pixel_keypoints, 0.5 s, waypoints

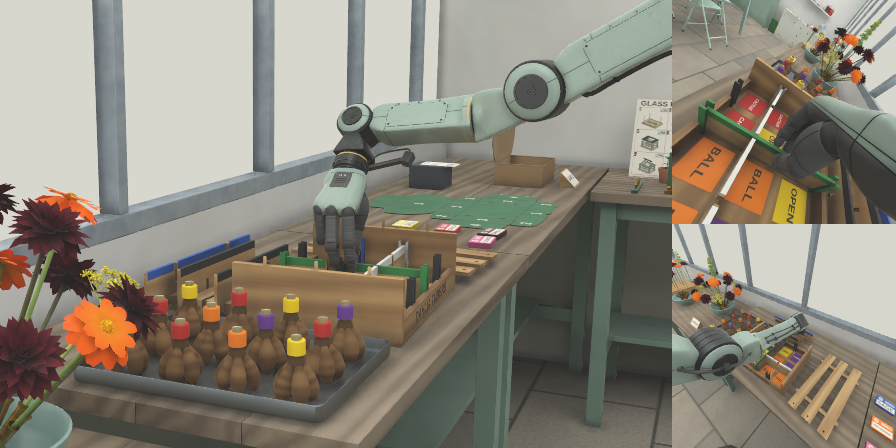R 21 65 1632, 1 99 14, -36 13 -92, 11, tips 20 40 148, 31 69 150, 8 71 150, -14 51 68. Base. Camera 467, 1 -98 -20

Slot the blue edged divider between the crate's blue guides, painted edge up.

R504402485510503487500507484t500497500i500505500m500504500r501497511 B500500500
